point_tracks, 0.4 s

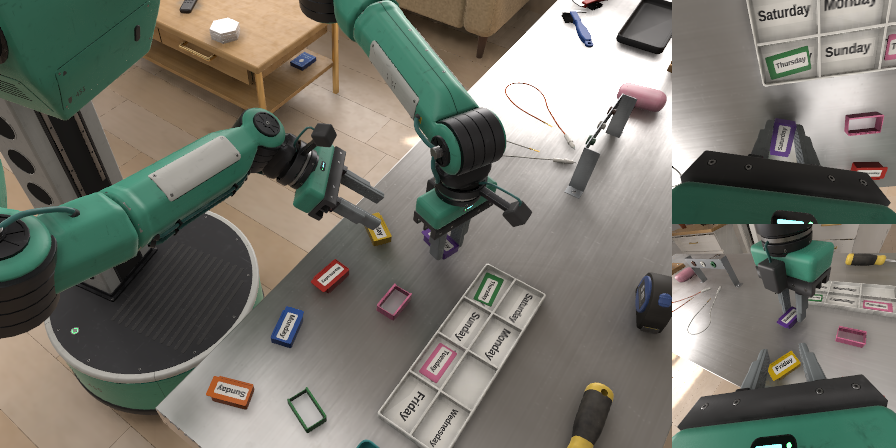R 56 -24 893, 83 44 34, -14 76 -64, 44. L 168 31 889, 2 64 76, -82 45 -36, 30. Camera 727, -1 -65 -76
0: (305.5, 169.8, 0.852)
1: (374.0, 192.1, 0.913)
2: (369.7, 223.1, 0.872)
10: (456.9, 189.2, 0.797)
11: (433.3, 251.2, 0.880)
12: (457.9, 236.1, 0.898)

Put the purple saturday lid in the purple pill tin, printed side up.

0: (305.6, 169.8, 0.852)
1: (374.0, 192.1, 0.913)
2: (369.7, 223.0, 0.872)
10: (453.0, 178.1, 0.800)
11: (434.8, 242.6, 0.881)
12: (449.1, 225.0, 0.902)
